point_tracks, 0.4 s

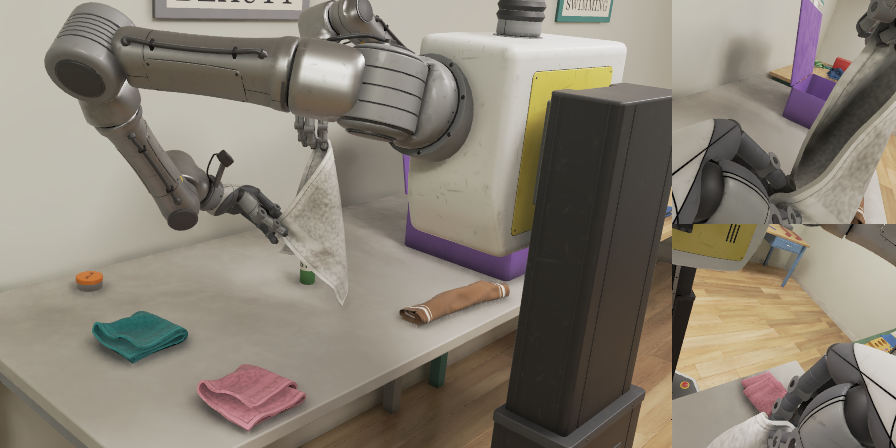R -30 -155 1425, 0 95 31, -19 30 -93, 0, tips 18 48 132, 26 62 136, 6 60 134, -11 55 131. L -103 11 1434, 74 66 11, -11 29 -95, 0, tips 18 -47 133, 25 -60 135, 6 -60 134, -11 -56 131. Base. Camera 667, 7 -95 -31
0: (318.2, 75.1, 1.388)
1: (319.9, 138.9, 1.434)
2: (317.7, 141.1, 1.415)
3: (0.018, 0.048, 0.132)
4: (0.026, 0.062, 0.136)
5: (0.006, 0.060, 0.134)
6: (-0.011, 0.055, 0.131)
10: (232.1, 186.6, 1.421)
11: (279.5, 230.4, 1.425)
12: (281.4, 227.2, 1.444)
13: (0.018, -0.047, 0.133)
14: (0.025, -0.060, 0.135)
15: (0.006, -0.060, 0.134)
16: (-0.011, -0.056, 0.131)
base: (0.000, 0.000, 0.000)

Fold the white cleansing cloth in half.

0: (318.8, 76.9, 1.393)
1: (321.6, 140.5, 1.438)
2: (317.2, 142.5, 1.421)
3: (0.019, 0.062, 0.126)
4: (0.023, 0.047, 0.130)
5: (0.006, 0.056, 0.132)
10: (227.0, 183.1, 1.400)
11: (273.2, 229.4, 1.414)
12: (274.2, 226.2, 1.433)
13: (0.019, -0.063, 0.126)
14: (0.023, -0.049, 0.130)
15: (0.006, -0.056, 0.133)
